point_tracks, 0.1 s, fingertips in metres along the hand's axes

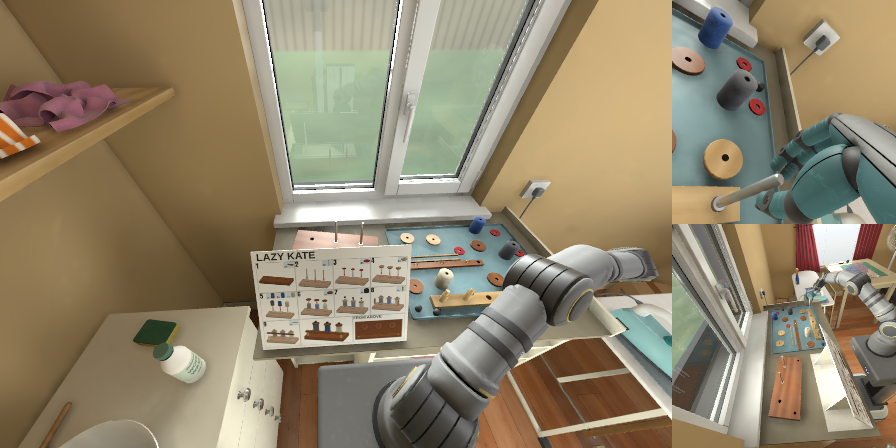R 666 155 671, 0 72 69, 56 -58 60, 21, tips 12 22 105, 17 56 105, 4 56 105. Base. Camera 715, 0 -72 -69
0: (588.7, 249.1, 0.588)
1: (557.6, 279.7, 0.659)
2: (557.1, 269.9, 0.683)
3 thumb: (0.012, 0.022, 0.105)
4 index: (0.017, 0.056, 0.105)
5 middle: (0.004, 0.056, 0.105)
base: (0.000, 0.000, 0.000)

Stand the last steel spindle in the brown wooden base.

0: (580.7, 255.9, 0.607)
1: (551.3, 284.9, 0.678)
2: (551.1, 275.2, 0.703)
